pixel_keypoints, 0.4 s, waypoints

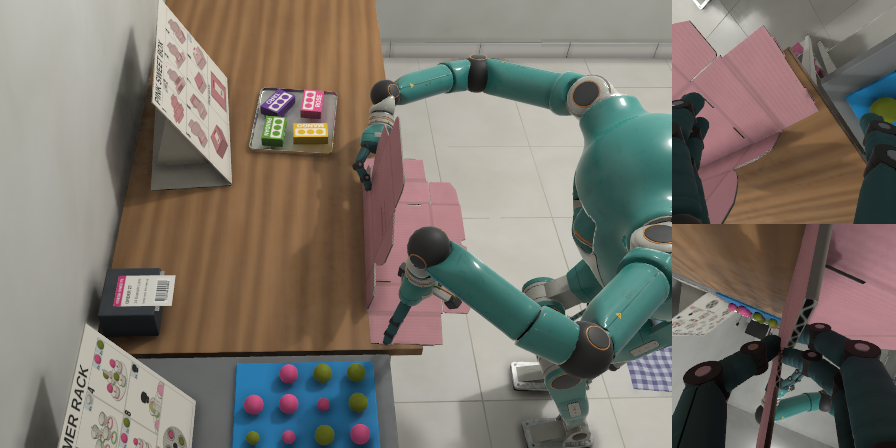R 84 -86 1733, -15 95 -28, 89 25 38, 0, tips 0 -10 143, 12 8 144, -12 3 143. L 144 165 1448, -4 53 84, -61 65 -44, 126, tips 0 75 145, 12 -74 146, -12 -74 147. Base. Camera 2094, 3 -67 -74

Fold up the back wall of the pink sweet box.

R552385513536449509545456514t500516492i500488495m500493496 L581583500560673498586584502t500500500i500500500m500500500 B500500500
